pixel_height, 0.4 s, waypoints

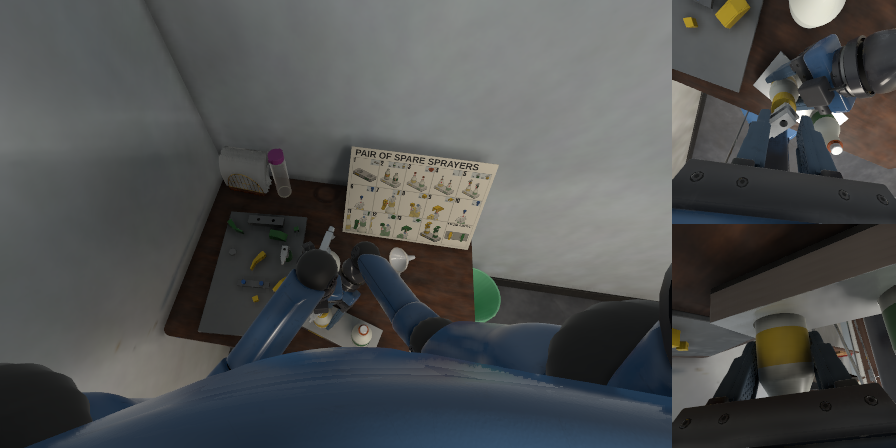R -38 923 199, -52 65 -56, 75 3 -66, 55. L -37 780 202, -1 100 -1, 99 1 10, 32. Base. Camera 990, 0 88 47, 100 0 0

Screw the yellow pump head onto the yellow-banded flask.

R321316067499523500491 L320302210502392501500 B500500500
